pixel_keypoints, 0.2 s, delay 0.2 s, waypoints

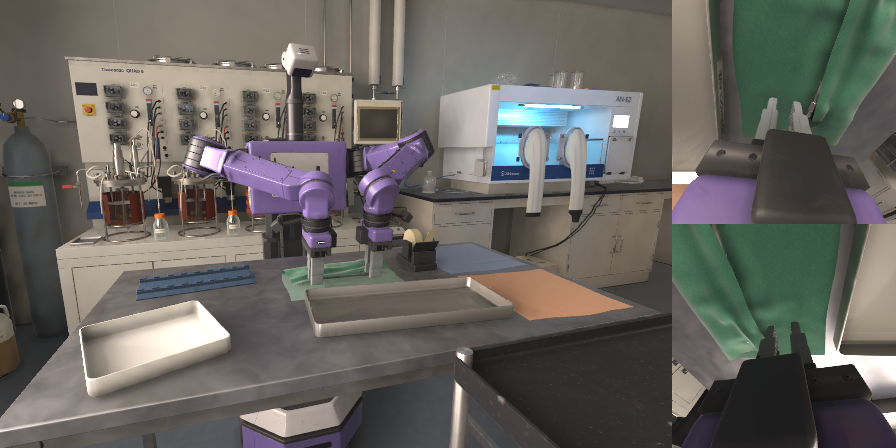R -50 127 875, -4 95 32, 28 32 -90, 21. L 92 115 914, -4 95 32, -28 -32 90, 21. Base. Camera 330, 0 -98 -20

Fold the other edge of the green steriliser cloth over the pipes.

R478509482476577476481589466 L550501491545566486553576476 B500500500
